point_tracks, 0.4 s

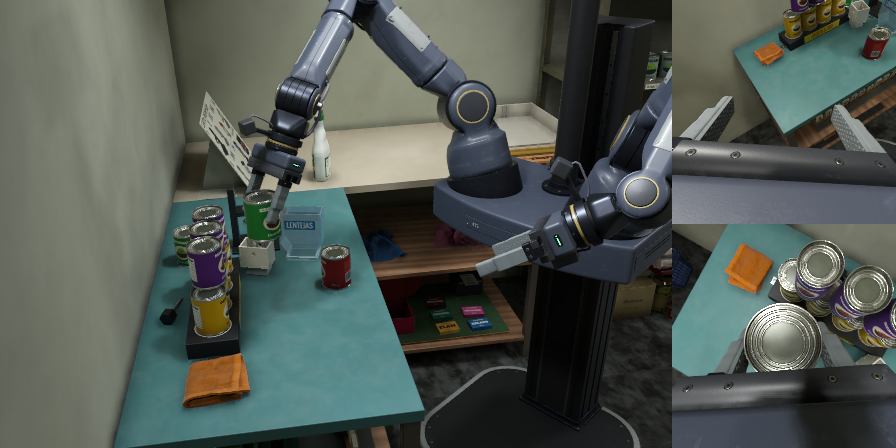R -144 -24 1219, -33 94 10, -66 -30 68, 67. L 239 52 963, -81 38 46, 42 -19 89, 110. Base. Camera 766, -4 -90 -44
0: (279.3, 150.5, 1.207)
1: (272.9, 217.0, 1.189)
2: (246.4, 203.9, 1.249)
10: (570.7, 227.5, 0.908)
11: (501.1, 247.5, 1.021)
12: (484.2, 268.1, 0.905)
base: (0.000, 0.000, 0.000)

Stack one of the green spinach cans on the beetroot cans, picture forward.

0: (256.7, 139.1, 1.218)
1: (260.0, 204.1, 1.201)
2: (228.0, 197.3, 1.237)
10: (570.7, 227.5, 0.908)
11: (501.2, 247.5, 1.021)
12: (484.3, 268.1, 0.905)
